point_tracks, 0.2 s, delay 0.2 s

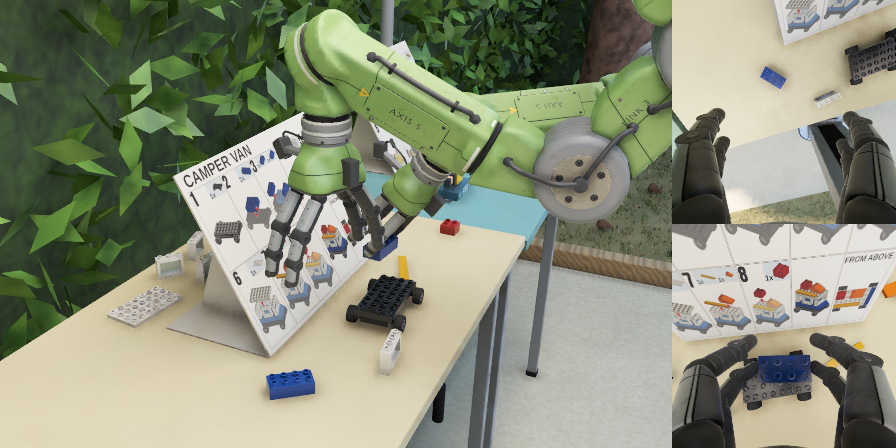R 62 16 1209, -49 63 60, 52 -34 78, 58, tips 18 -37 147, 18 37 147, -18 37 147, -18 -37 147. L -11 37 935, 0 91 40, 72 -28 63, 126, tips 18 74 147, 18 -74 147, -18 -74 147, -18 74 147. Base. Camera 629, 0 -92 -40
0: (414.0, 184.3, 1.137)
1: (361.5, 241.5, 1.179)
2: (384.2, 224.7, 1.240)
3: (0.018, -0.037, 0.147)
4: (0.018, 0.037, 0.147)
5: (-0.018, 0.037, 0.147)
6: (-0.018, -0.037, 0.147)
10: (325.8, 162.2, 0.886)
11: (366.2, 235.5, 0.981)
12: (281.6, 270.6, 0.889)
13: (0.018, 0.074, 0.147)
14: (0.018, -0.074, 0.147)
15: (-0.018, -0.074, 0.147)
16: (-0.018, 0.074, 0.147)
base: (0.000, 0.000, 0.000)

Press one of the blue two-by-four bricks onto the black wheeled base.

0: (431.7, 211.2, 1.125)
1: (378.5, 270.6, 1.159)
2: (395.9, 250.8, 1.224)
4: (0.018, 0.036, 0.147)
5: (-0.018, 0.020, 0.144)
6: (-0.018, -0.021, 0.144)
10: (326.3, 162.1, 0.886)
11: (366.6, 235.5, 0.981)
12: (281.9, 270.5, 0.888)
